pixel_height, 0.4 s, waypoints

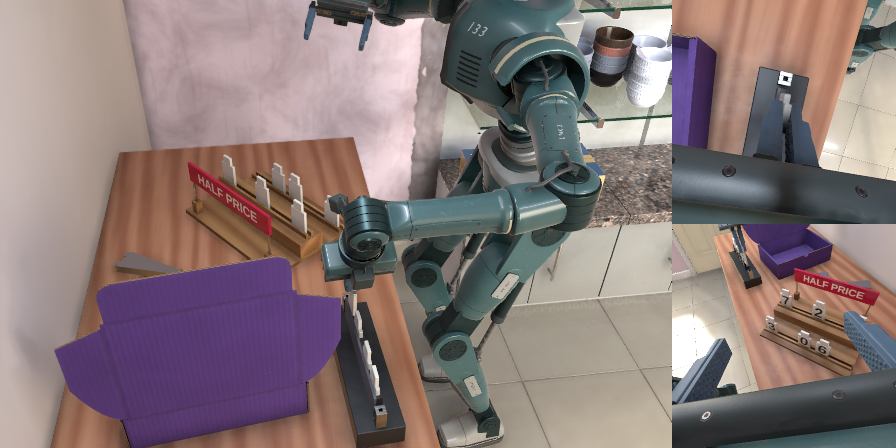R -4 598 1423, -20 43 -88, -98 -14 15, 110. L 27 783 844, -7 91 40, 98 -1 19, 5. Base. Camera 925, 0 61 79, 100 0 0

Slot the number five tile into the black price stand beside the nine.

L352283139500500500495 B500500500
